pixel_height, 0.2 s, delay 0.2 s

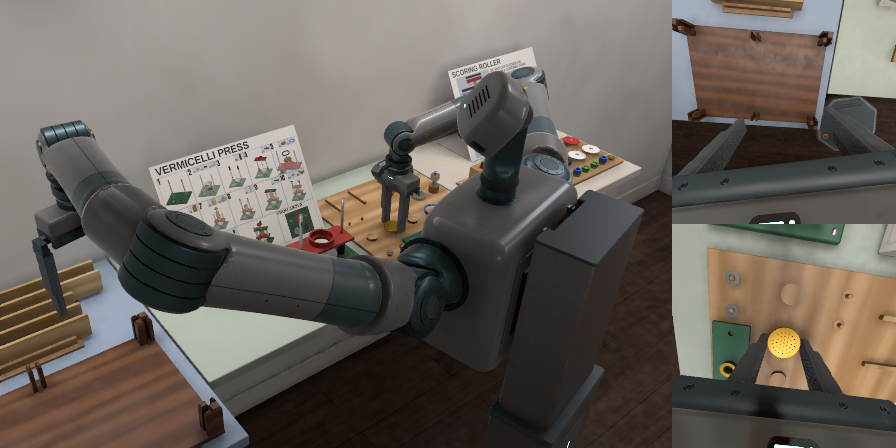R 186 1047 1581, 0 100 0, -61 0 79, 53. L -382 739 906, 0 100 0, 64 0 77, 128. Base. Camera 1080, 1 56 83, 100 -3 0

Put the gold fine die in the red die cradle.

R392215056500500500494 L096284341500500500500 B500500500
